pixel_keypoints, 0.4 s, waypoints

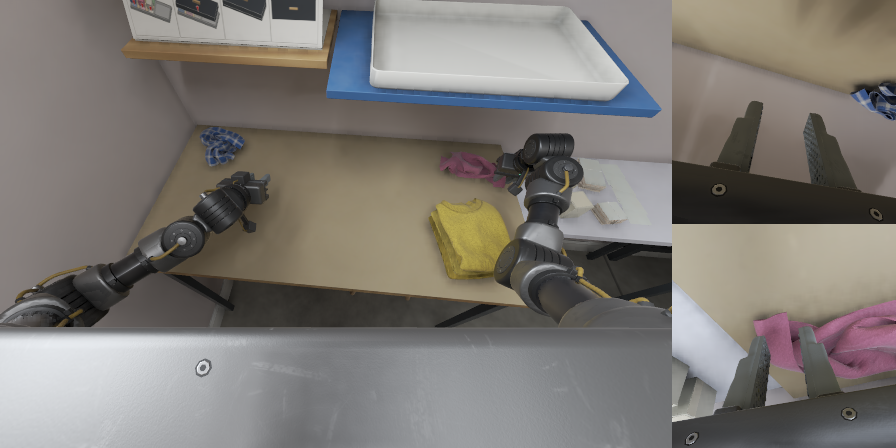R 525 -142 806, 14 16 98, -96 -23 17, 26. L -215 -128 716, 15 -49 86, -99 -7 13, 36. Base. Head 0 60. Camera 1442, 0 -50 -87

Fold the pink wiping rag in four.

R679415563666440552652436553 L402455500 B500500500
